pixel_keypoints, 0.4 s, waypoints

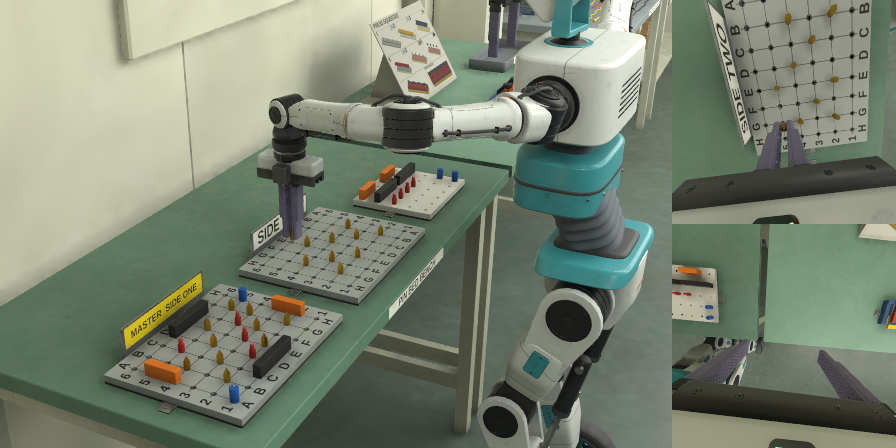R 443 -471 2371, 0 91 42, 50 -37 79, 128. L -90 15 1839, 1 91 42, 89 18 -41, 10. Base. Camera 856, -1 -91 -42

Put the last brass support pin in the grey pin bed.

R667167500 L451451503456532504448530502 B500500500
